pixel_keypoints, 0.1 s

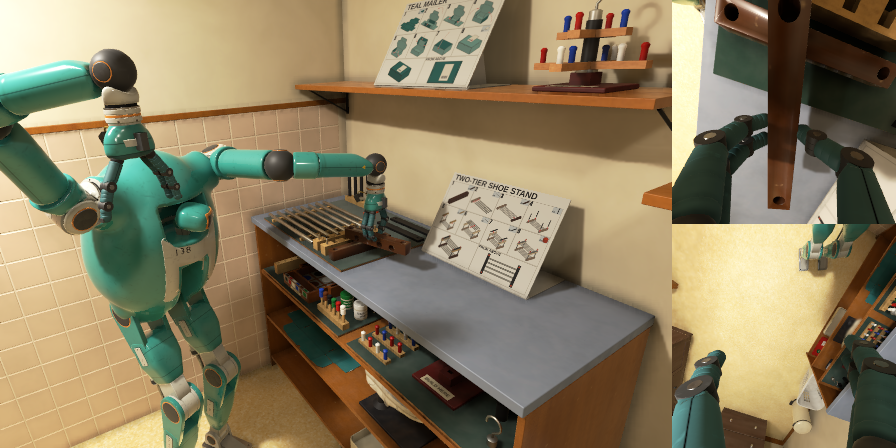R -369 -42 805, 4 94 35, 49 -33 81, 126, tips 0 -75 146, 12 74 147, -12 74 147. L 133 34 1403, 5 93 35, 67 -29 68, 26, tips 0 20 145, 12 -22 146, -12 -22 146. Base. Camera 1485, -4 -93 -36

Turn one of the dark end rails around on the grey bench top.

R293372500 L538463498542512496537517501t500473486i500525490m500525490 B500500500
